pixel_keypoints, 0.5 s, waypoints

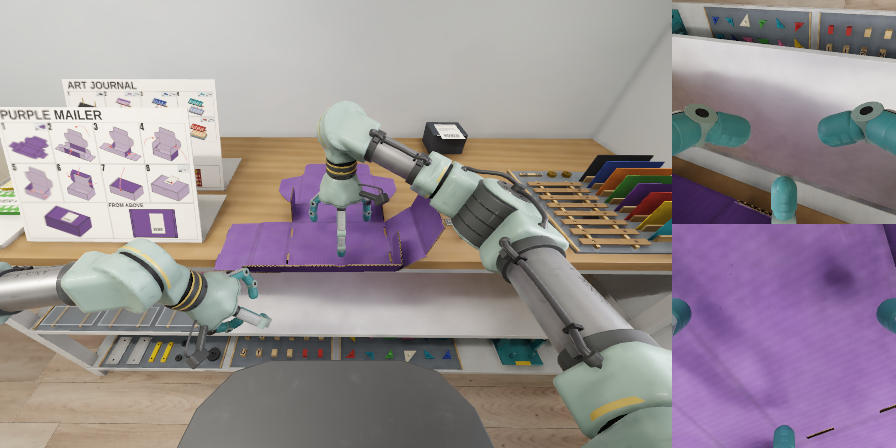R 11 7 625, 0 73 68, -86 35 -37, 130, tips 0 -73 147, 63 37 147, -63 37 147. L -164 175 533, 38 46 80, -78 62 2, 47, tips 0 32 133, 27 -16 132, -27 -16 133. Base. Head 0 43. Camera 473, 0 -73 -68

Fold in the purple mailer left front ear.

R503457534528501527477533533t500500500i500500500m500500499 L372611497406645503430614500t500500500i500499500m500500500 B500500500
